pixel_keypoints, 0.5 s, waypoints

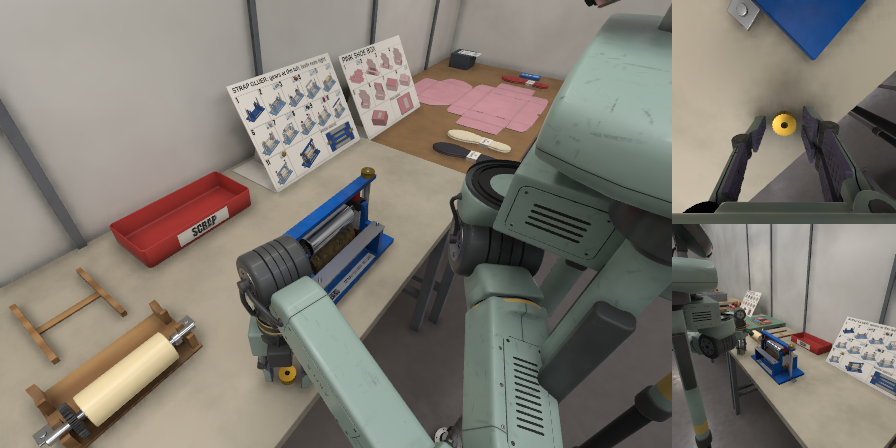R -81 243 582, -3 76 65, 100 -2 6, 46. Base. Camera 1385, 3 -76 -65

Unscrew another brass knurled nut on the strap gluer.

R455582448443646474476666437 B500500500
